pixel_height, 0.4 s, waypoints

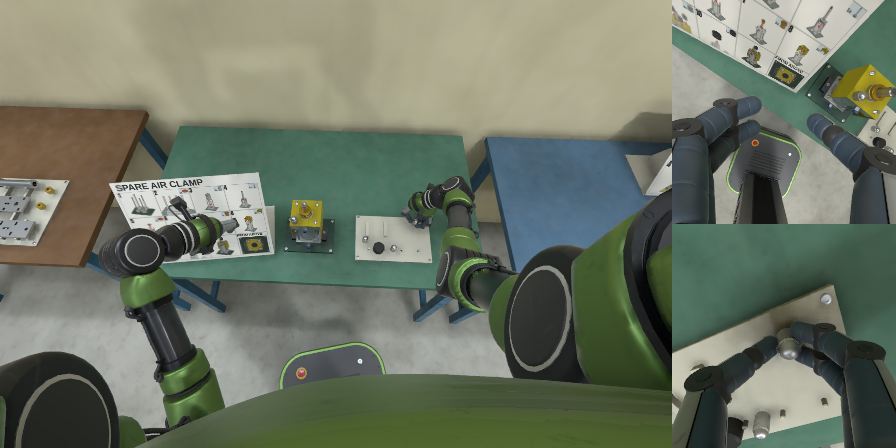R 275 969 497, 0 100 0, 94 0 -35, 9, tips 0 -12 145, 12 14 146, -12 14 146. L -275 660 301, -6 92 40, 88 -14 46, 39, tips 0 29 146, 12 -27 146, -12 -28 146. Base. Camera 1001, 0 89 45, 100 0 0

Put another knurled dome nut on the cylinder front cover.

R395205075524487499491t500509496i500491497m500491497 L217235342500500500501t500500500i500500500m500499500 B500500500
